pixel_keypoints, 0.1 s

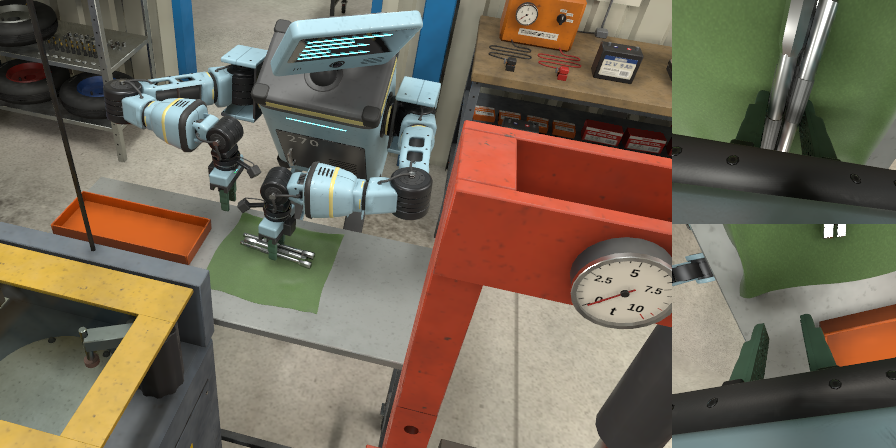R -284 -59 1570, -8 75 65, -26 62 -74, 34. L -153 68 1527, -8 75 65, 37 -59 72, 31. Base. Camera 1072, 8 -75 -65

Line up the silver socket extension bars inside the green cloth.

R391410500 L441484499442534492439541506
